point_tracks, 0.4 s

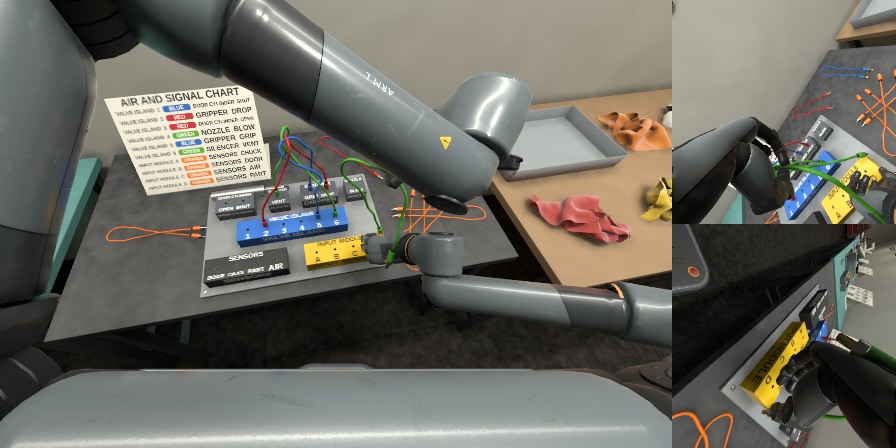R 123 58 685, 17 -15 97, -97 17 20, 24, tips 17 26 124, 25 67 125, 6 67 125, -14 68 121. L 92 -89 485, -34 53 78, 9 84 -54, 0, tips 18 -37 108, 24 -53 109, 6 -45 63, -14 -43 57. Base. Head 0 57. Camera 714, 0 -54 -84
0: (382.8, 257.9, 0.568)
1: (391.2, 243.9, 0.681)
2: (374.1, 246.5, 0.689)
3: (0.017, 0.026, 0.124)
4: (0.025, 0.067, 0.125)
5: (0.006, 0.067, 0.125)
6: (-0.014, 0.068, 0.121)
10: (424.2, 120.0, 0.392)
11: (386.0, 178.7, 0.479)
12: (383.9, 170.6, 0.490)
13: (0.018, -0.037, 0.108)
14: (0.024, -0.053, 0.109)
15: (0.006, -0.045, 0.063)
16: (-0.014, -0.043, 0.057)
base: (0.000, 0.000, 0.000)
head: (-0.001, 0.999)

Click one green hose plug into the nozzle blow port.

0: (382.8, 257.9, 0.568)
1: (391.2, 243.9, 0.681)
2: (374.0, 246.5, 0.689)
6: (-0.015, 0.069, 0.121)
10: (424.2, 120.0, 0.391)
11: (386.0, 178.8, 0.479)
12: (383.9, 170.6, 0.490)
13: (0.018, -0.044, 0.105)
14: (0.024, -0.046, 0.106)
16: (-0.013, -0.042, 0.056)
